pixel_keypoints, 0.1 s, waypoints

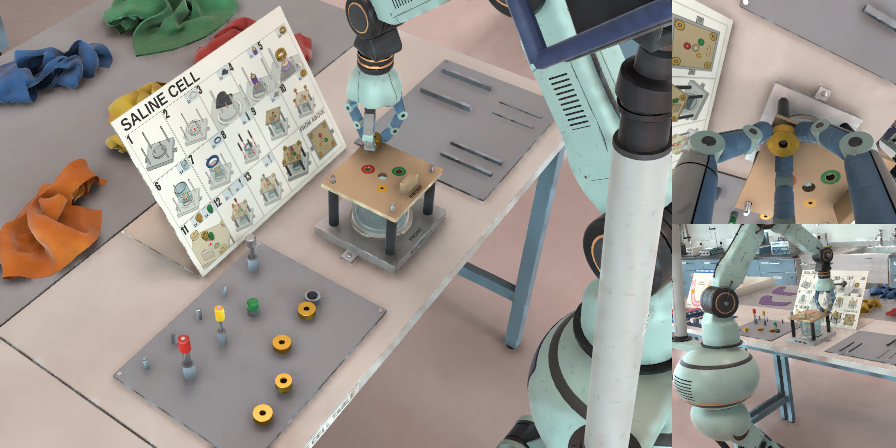R 65 -152 1534, 1 71 70, 74 47 -48, 24, tips 0 -21 146, 17 10 146, -17 10 147. Base. Camera 1100, -1 -71 -70

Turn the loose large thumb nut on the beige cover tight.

R538283500527362498546374501t500499500i501500500m499501500 B500500500
